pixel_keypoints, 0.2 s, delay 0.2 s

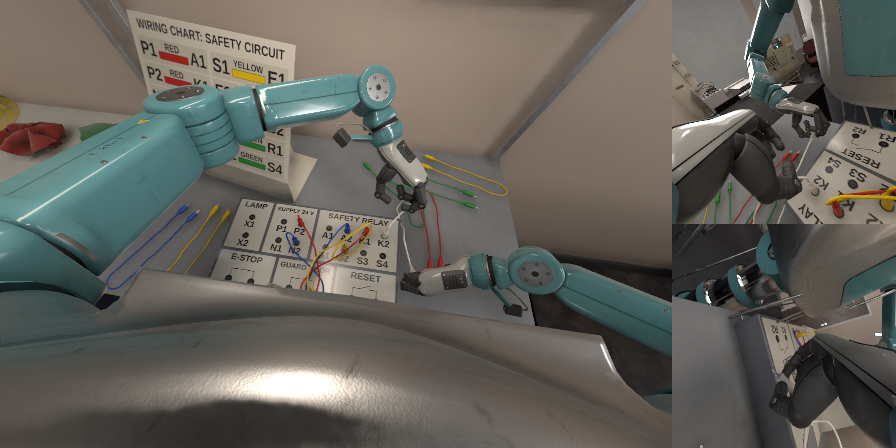R 176 124 525, -26 8 96, -94 20 -27, 1, tips 18 35 106, 19 57 108, 6 44 65. L 126 -36 479, -6 71 70, -83 -42 36, 12, tips 17 -28 106, 18 -66 108, 6 -44 75. Base. Camera 1424, 0 -44 -90

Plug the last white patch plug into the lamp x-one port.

R613572476568547467564551467t501506497i501493497m500501498 L572383497550464481568471478t500500500i500500500m500500500 B500500500
